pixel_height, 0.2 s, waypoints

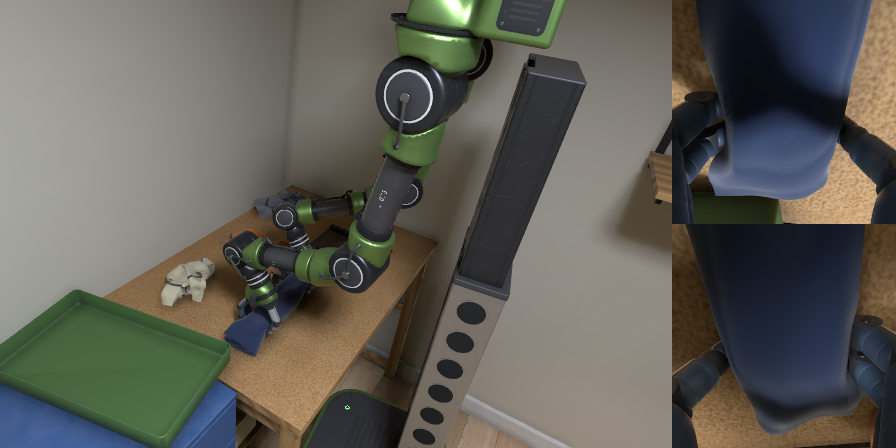R -4 904 1081, -3 100 1, -87 -3 49, 54, tips 0 -36 145, 12 34 146, -12 35 147. L -99 903 899, -4 100 3, 87 5 -49, 55, tips 0 36 145, 12 -35 147, -12 -36 146. Base. Camera 939, 7 52 85, 99 -13 0

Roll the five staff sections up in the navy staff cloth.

R297284035500500500498t500501500i500499500m500499500 L258323035500500500499t500499500i500502500m500500500 B500500500
